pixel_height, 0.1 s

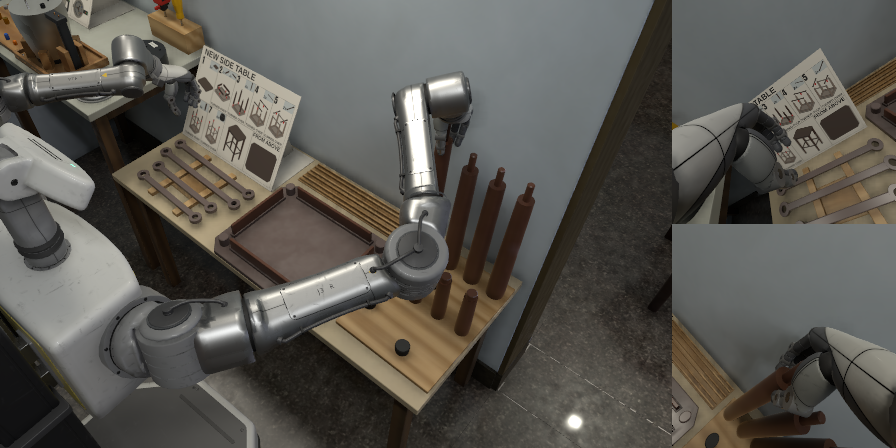R 240 834 1005, 0 100 0, 43 0 90, 28, tips 15 28 134, 26 72 135, 7 73 135, -11 67 131. L -414 946 1296, 0 100 0, -63 0 -78, 36, tips 14 -24 134, 25 -77 135, 6 -76 135, -11 -77 132. Base. Camera 1218, 0 74 67, 100 0 0

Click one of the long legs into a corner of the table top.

R425127413502496499485t504536486i496478492m500488496r500501500 L184106271500500500499t500500500i500500500m500500500r500501500
